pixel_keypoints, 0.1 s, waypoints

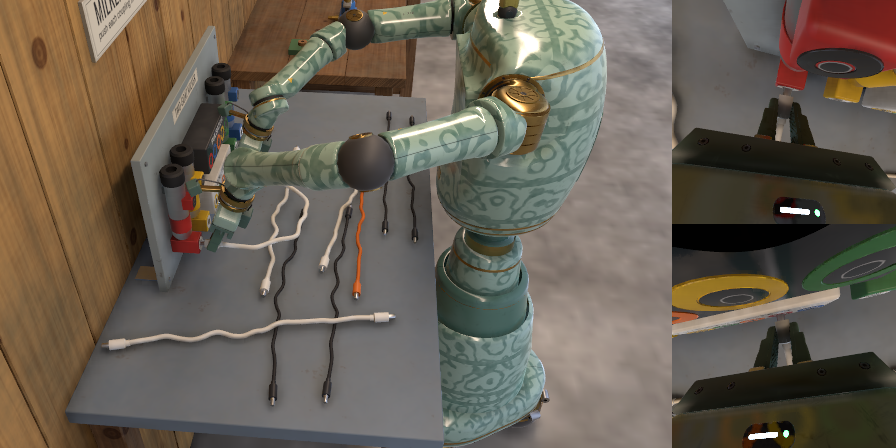R -237 -128 1571, -42 68 60, 7 -63 77, 17. L -255 37 1370, -42 67 61, 8 -64 77, 17. Base. Camera 983, 1 -77 -64

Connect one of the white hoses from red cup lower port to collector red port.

R413363501395423505397416496 L396466500378520496375530505 B500500500
